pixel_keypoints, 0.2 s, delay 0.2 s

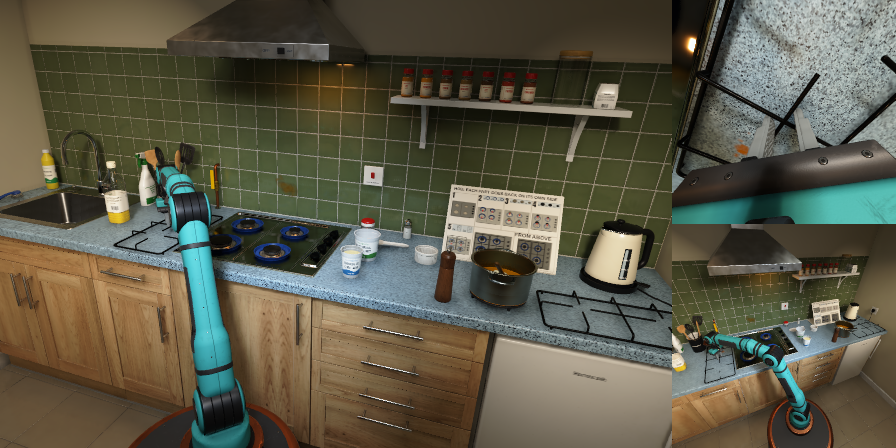R -707 4 1853, -3 93 35, -89 14 -44, 27. Base. Camera 720, 3 -93 -36

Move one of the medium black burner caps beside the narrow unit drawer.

R334462500345499502330502499 B500500500
